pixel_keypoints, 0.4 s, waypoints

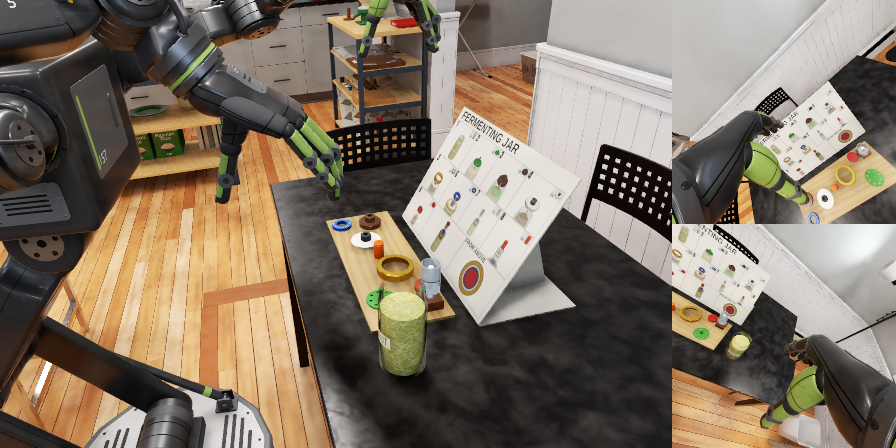R -64 -39 532, 6 86 50, 99 -11 6, 96, tips 15 -12 123, 21 106 124, 4 106 125, -13 107 122, -28 104 102. L 104 -292 812, 7 86 50, -99 11 -6, 96, tips 15 12 123, 21 -106 124, 4 -106 125, -13 -107 122, -28 -104 102. Base. Camera 610, -7 -87 -50

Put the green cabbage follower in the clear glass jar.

R425278500387453500493436500 L561127500527241500595232500 B507395499
